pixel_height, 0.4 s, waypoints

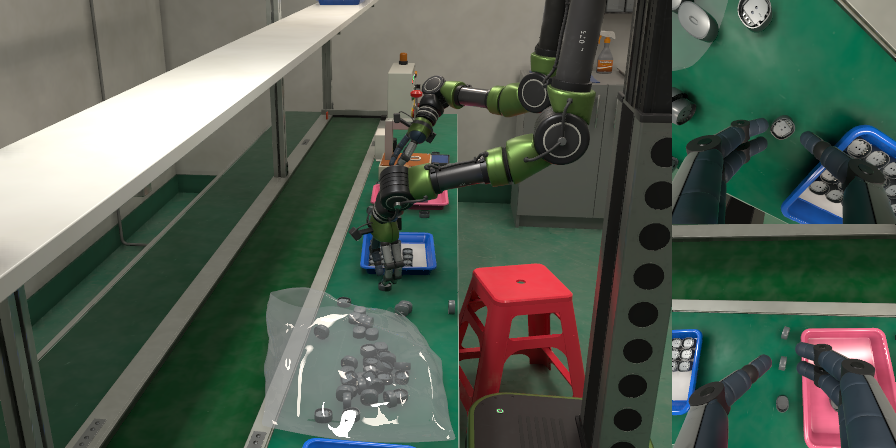R 164 597 2020, -52 85 1, 2 0 100, 26, tips 0 -22 145, 12 21 147, -12 21 147. L 100 712 1535, 3 100 -2, -37 3 93, 34, tips 0 26 145, 12 -25 146, -12 -25 147. Base. Camera 749, -1 36 93, 100 2 0

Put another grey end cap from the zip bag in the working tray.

R396164152500500500501t500500500i500500500m500500500 L384280019499500499499t500500500i500501499m500500500 B500500500
